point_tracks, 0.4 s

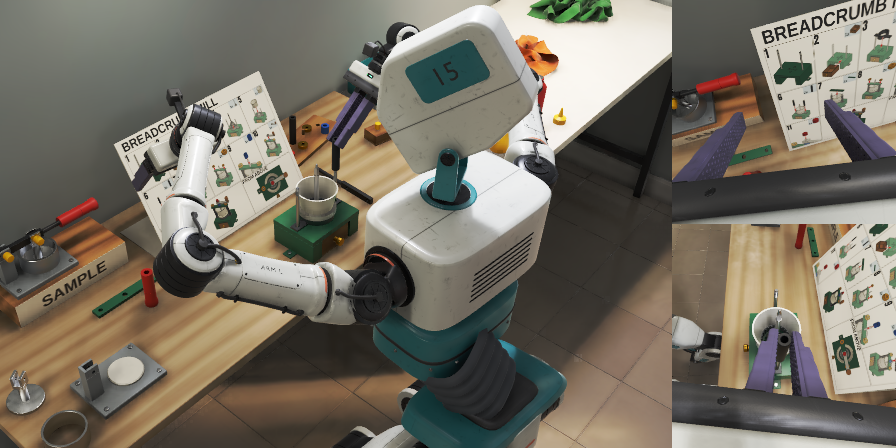R 3 -183 1786, -55 83 12, -63 -50 59, 16. L -346 -101 1645, -44 27 86, 76 -40 51, 102. Base. Camera 1231, 2 -77 -64
0: (366.8, 91.8, 1.772)
1: (341.4, 142.2, 1.775)
2: (331.0, 134.9, 1.796)
10: (178.3, 151.8, 1.542)
11: (188.0, 161.2, 1.676)
12: (135.0, 184.0, 1.614)
base: (0.000, 0.000, 0.000)

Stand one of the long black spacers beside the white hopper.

0: (365.6, 113.2, 1.806)
1: (339.3, 161.7, 1.813)
2: (331.8, 156.2, 1.828)
10: (178.4, 151.8, 1.542)
11: (188.0, 161.2, 1.676)
12: (135.0, 183.9, 1.614)
